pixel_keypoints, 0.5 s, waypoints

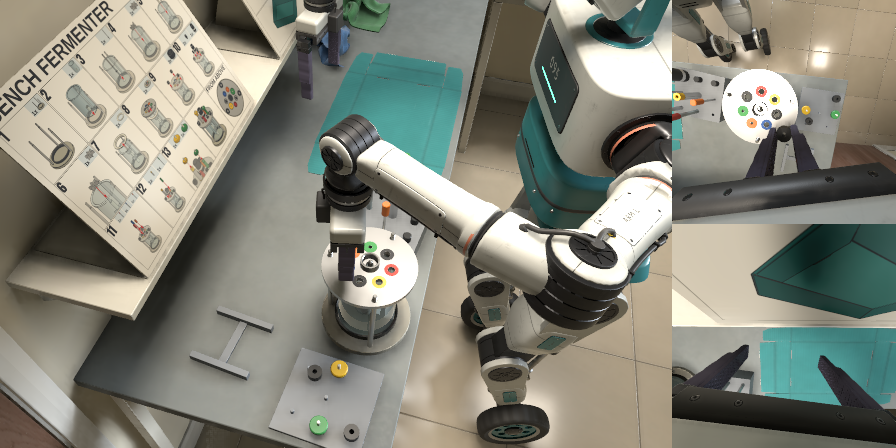R -33 -330 1226, -1 63 77, 41 -70 58, 128. L 17 66 891, 0 64 77, -3 77 -64, 26. Base. Camera 973, 0 -63 -77

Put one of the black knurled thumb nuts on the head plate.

R483204500470305500498251500 L493454568495535568491513556 B500500500
